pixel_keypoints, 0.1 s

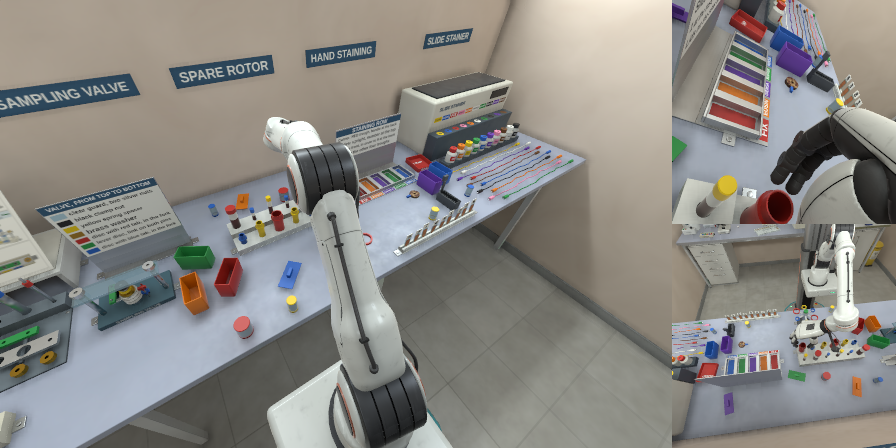R -37 -111 967, 0 71 71, 98 -13 14, 49, tips 21 31 177, 34 102 178, 9 102 178, -14 57 94, -31 56 85. Base. Head -32 45. Camera 702, 0 -71 -71

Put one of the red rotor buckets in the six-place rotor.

R488414500481456501496453499t500501500i500499500m500499500r500500500l500500500 B500500500
